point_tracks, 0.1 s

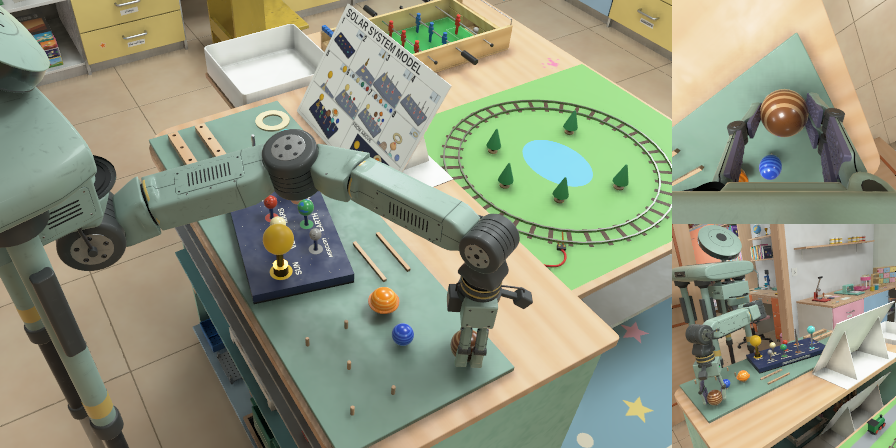R 228 206 1198, 0 72 69, -7 69 -72, 55. Base. Camera 1029, 0 -73 -69
0: (476.4, 297.2, 1.115)
1: (465.4, 324.9, 1.225)
2: (468.2, 360.0, 1.172)
base: (0.000, 0.000, 0.000)

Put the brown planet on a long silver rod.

0: (476.9, 294.5, 1.111)
1: (466.1, 324.7, 1.217)
2: (468.5, 355.4, 1.171)
